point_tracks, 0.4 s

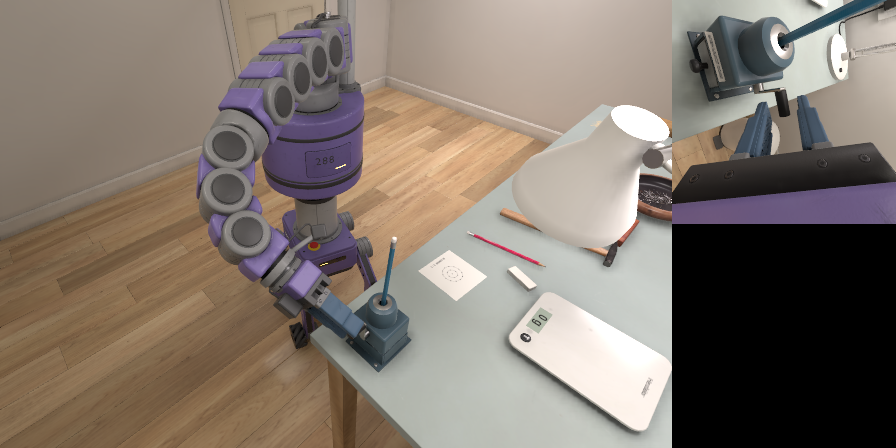R 18 163 583, 75 66 12, 40 -30 -87, 32. Camera 619, -2 -75 -66
0: (288.8, 277.1, 0.569)
1: (339.5, 326.2, 0.606)
2: (353.5, 324.4, 0.560)

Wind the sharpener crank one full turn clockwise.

0: (261.0, 237.1, 0.580)
1: (312.5, 287.6, 0.618)
2: (324.1, 282.7, 0.572)
